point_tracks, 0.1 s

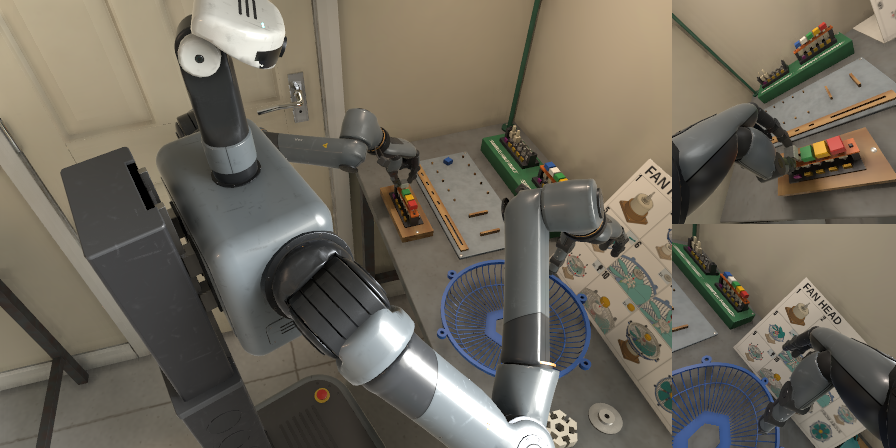R 438 55 885, 7 69 72, 86 -41 31, 96, tips 17 -13 122, 29 106 123, 6 107 125, -18 107 121. L 168 -112 1217, 11 69 72, -86 43 -28, 6, tips 17 -31 124, 25 -61 125, 6 -45 63, -14 -42 56. Base. Camera 897, -7 -69 -72
0: (596.9, 205.8, 0.799)
1: (552.9, 267.0, 0.867)
2: (598.0, 239.9, 0.903)
3: (0.017, -0.013, 0.122)
4: (0.029, 0.106, 0.123)
5: (0.006, 0.107, 0.125)
6: (-0.018, 0.107, 0.121)
10: (401.9, 139.3, 1.130)
11: (398.0, 180.2, 1.213)
12: (406.5, 176.0, 1.221)
13: (0.017, -0.031, 0.124)
14: (0.025, -0.061, 0.125)
15: (0.006, -0.045, 0.063)
16: (-0.014, -0.042, 0.056)
base: (0.000, 0.000, 0.000)

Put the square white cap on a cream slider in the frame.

0: (596.8, 205.8, 0.799)
1: (552.9, 267.1, 0.867)
2: (597.9, 239.9, 0.903)
10: (401.9, 140.7, 1.133)
11: (399.0, 180.9, 1.217)
12: (405.5, 177.7, 1.223)
13: (0.018, -0.038, 0.122)
14: (0.024, -0.054, 0.123)
15: (0.006, -0.045, 0.064)
16: (-0.013, -0.042, 0.056)
